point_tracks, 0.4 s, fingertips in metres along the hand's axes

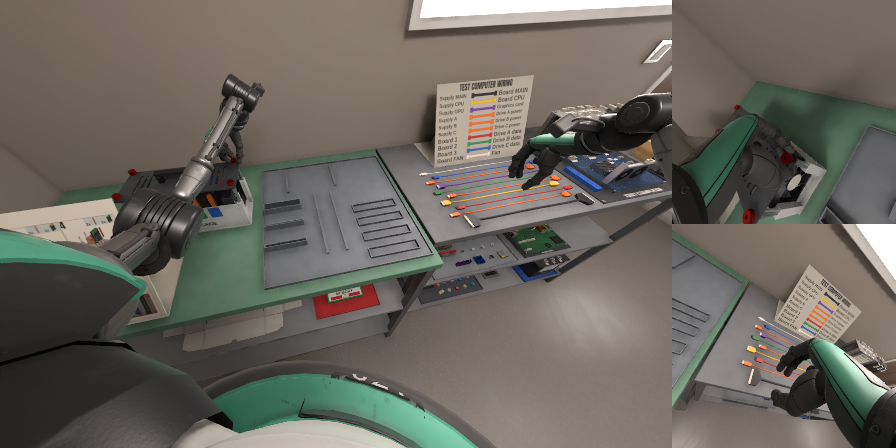R 436 -106 524, 1 65 76, 2 -76 65, 28, tips 15 25 124, 24 68 125, 7 68 125, -10 40 66, -21 39 60. L -310 -198 678, 0 64 77, 97 20 -16, 13, tips 15 -30 124, 24 -56 126, 6 -60 126, -10 -40 66, -22 -39 59. Base. Head 17 49. Camera 572, -1 -64 -77
0: (559.6, 127.9, 0.433)
1: (526.6, 184.3, 0.509)
2: (516.0, 171.5, 0.540)
3 thumb: (0.015, 0.025, 0.124)
4 index: (0.024, 0.068, 0.125)
5 middle: (0.007, 0.068, 0.125)
6 ring: (-0.010, 0.040, 0.066)
7 little: (-0.021, 0.039, 0.060)
10: (216.6, 117.7, 0.586)
11: (237.4, 158.3, 0.675)
12: (227.8, 156.6, 0.681)
13 thumb: (0.015, -0.030, 0.124)
14 index: (0.024, -0.056, 0.126)
15 middle: (0.006, -0.060, 0.126)
16 ring: (-0.010, -0.040, 0.066)
17 little: (-0.022, -0.039, 0.059)
base: (0.000, 0.000, 0.000)
head: (0.288, 0.849)

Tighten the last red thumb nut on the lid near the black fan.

0: (559.9, 127.9, 0.432)
1: (526.8, 184.4, 0.508)
2: (516.2, 171.4, 0.539)
4 index: (0.024, 0.067, 0.125)
5 middle: (0.007, 0.068, 0.126)
7 little: (-0.021, 0.039, 0.059)
10: (217.3, 117.7, 0.585)
11: (233.2, 159.4, 0.671)
12: (232.6, 155.8, 0.683)
13 thumb: (0.016, -0.044, 0.120)
14 index: (0.022, -0.051, 0.123)
15 middle: (0.006, -0.052, 0.123)
16 ring: (-0.010, -0.040, 0.063)
17 little: (-0.021, -0.040, 0.056)
head: (0.287, 0.847)
